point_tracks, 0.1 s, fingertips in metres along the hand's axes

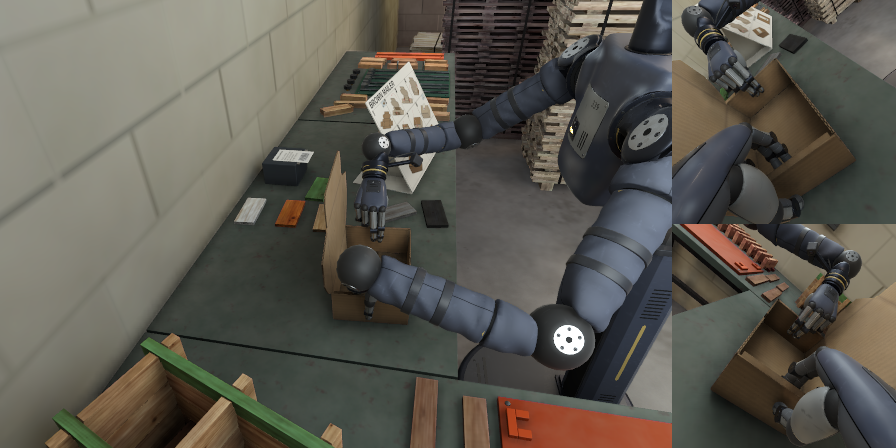R 101 27 1095, 0 93 36, -14 35 -92, 3, tips 15 41 121, 22 59 125, 7 59 124, -10 43 56, -22 42 51. L 69 163 914, 1 80 61, -14 60 -79, 36, tips 15 -21 125, 23 -72 125, 6 -72 125, -10 -40 65, -21 -39 59. Base. Camera 1528, -4 -82 -58
0: (377.9, 186.8, 1.052)
1: (376.4, 232.3, 1.106)
2: (375.8, 235.8, 1.085)
3 thumb: (0.015, 0.041, 0.121)
4 index: (0.022, 0.059, 0.125)
5 middle: (0.007, 0.059, 0.124)
6 ring: (-0.010, 0.043, 0.056)
7 little: (-0.022, 0.042, 0.051)
10: (370.9, 259.1, 0.841)
11: (367.7, 313.4, 0.892)
12: (369.9, 293.0, 0.936)
13 thumb: (0.015, -0.021, 0.125)
14 index: (0.023, -0.072, 0.125)
15 middle: (0.006, -0.072, 0.125)
16 ring: (-0.010, -0.040, 0.065)
17 little: (-0.021, -0.039, 0.059)
base: (0.000, 0.000, 0.000)

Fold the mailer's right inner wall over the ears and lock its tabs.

0: (376.8, 189.8, 1.050)
1: (375.7, 234.9, 1.105)
2: (375.2, 238.2, 1.087)
3 thumb: (0.016, 0.057, 0.115)
4 index: (0.021, 0.045, 0.119)
5 middle: (0.005, 0.048, 0.118)
6 ring: (-0.011, 0.043, 0.056)
10: (369.3, 264.5, 0.847)
11: (368.0, 318.2, 0.897)
12: (370.1, 298.0, 0.941)
13 thumb: (0.015, -0.022, 0.125)
16 ring: (-0.010, -0.041, 0.072)
17 little: (-0.022, -0.039, 0.058)
